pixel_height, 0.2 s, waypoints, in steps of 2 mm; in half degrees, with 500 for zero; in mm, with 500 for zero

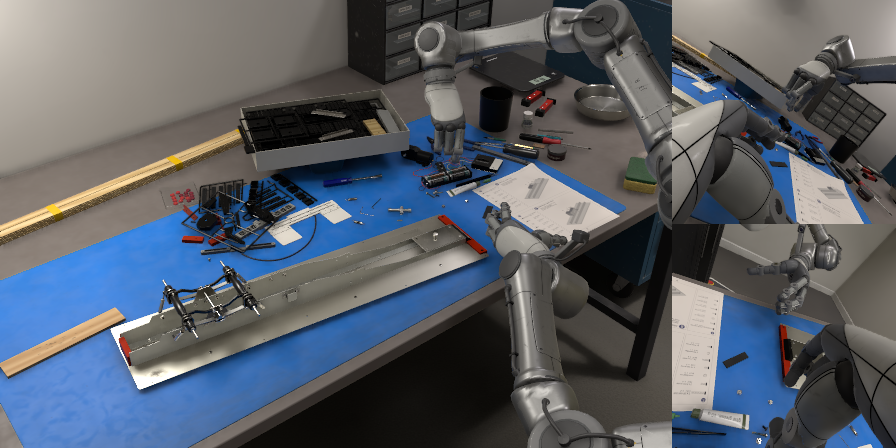R 219 848 1457, 2 100 0, 7 0 -100, 22, tips 15 23 122, 17 77 123, 7 47 80, -11 44 71. L 346 870 1234, 46 30 84, 84 15 -52, 104, tips 9 10 133, 25 -112 135, 6 -113 135, -11 -113 132. Camera 1696, -1 57 82, 100 2 0

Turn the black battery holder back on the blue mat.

R451155425499504500501t500499500i500500500m500500500r500500499 L531223413499500501500t500500500r499500500
